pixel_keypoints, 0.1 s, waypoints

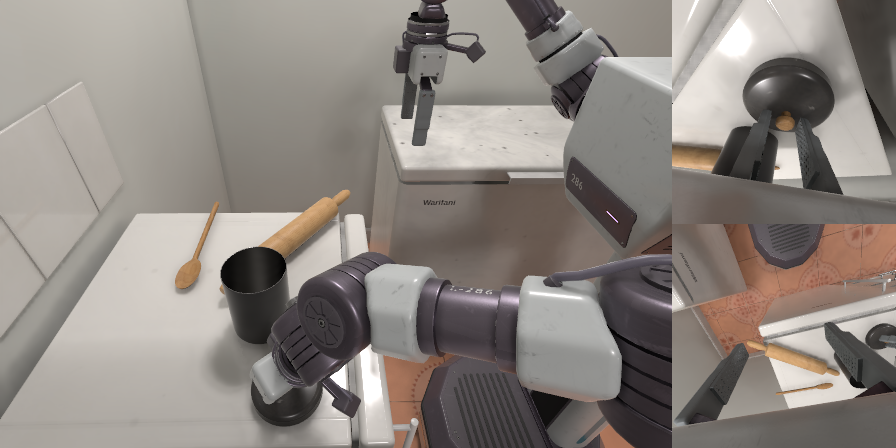R 140 -181 663, -1 78 63, 3 63 -78, 104. L -81 232 559, -27 51 82, -77 40 -50, 33. Camera 563, 1 -78 -63

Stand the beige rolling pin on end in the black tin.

R573254510558338506569380513 L461686473428733472463696482
